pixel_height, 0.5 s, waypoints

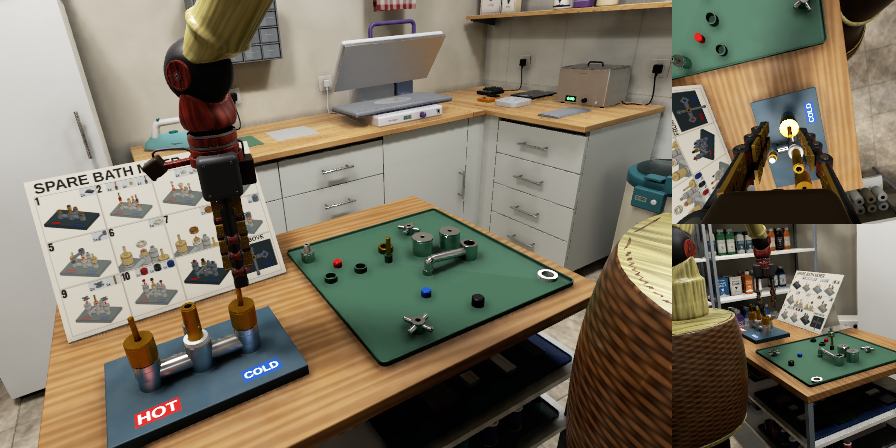R -172 319 561, 0 100 0, 28 0 -96, 47. Base. Camera 486, -3 42 91, 100 7 0

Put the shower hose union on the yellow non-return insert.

R268235157499500500496 B500500501
